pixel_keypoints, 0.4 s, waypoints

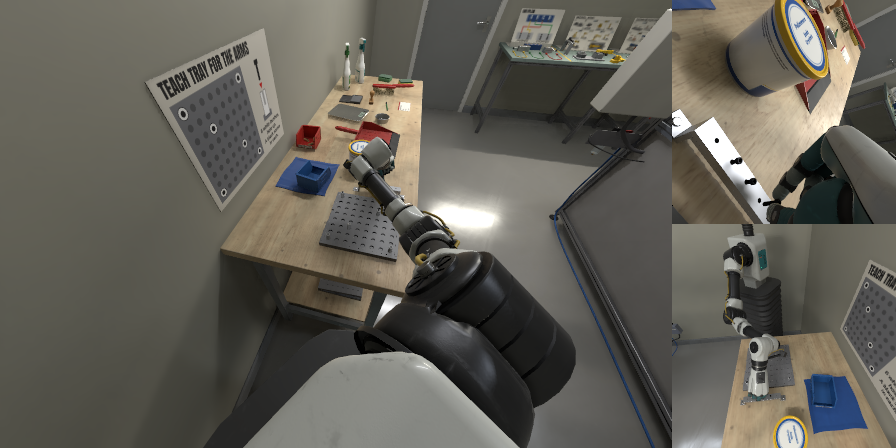R 185 -170 879, 35 62 70, 8 -77 64, 0, tips 14 38 124, 16 56 126, 6 44 70, -10 40 62, -21 39 56. Base. Head -43 50. Camera 1542, 0 -64 -77

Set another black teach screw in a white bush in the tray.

R516424395527465402528460404t501504499i500497499m500500500r500500500l500500500 B500500500
